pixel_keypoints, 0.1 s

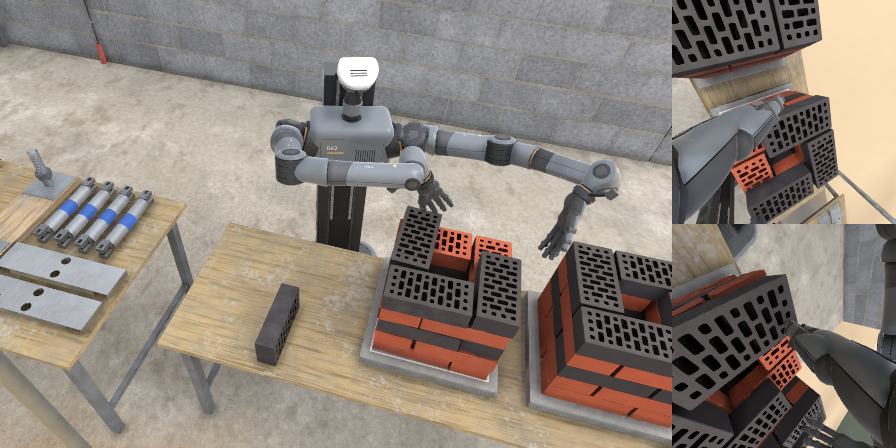R 317 -11 1436, 43 90 2, 32 -17 93, 28, tips 58 103 74, 33 143 97, 6 153 101, -22 144 97. L 580 16 1323, -96 29 -5, -22 -83 -52, 28, tips 58 -103 74, 33 -142 97, 6 -153 101, -22 -144 97. Base. Camera 1455, 5 -69 -72

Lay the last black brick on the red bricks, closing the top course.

R585440500601495500603491500t500500500i500500500m500500500r500500501 L742489500703494498703519502t500500500i500501500m500501501r500500500 B500500426
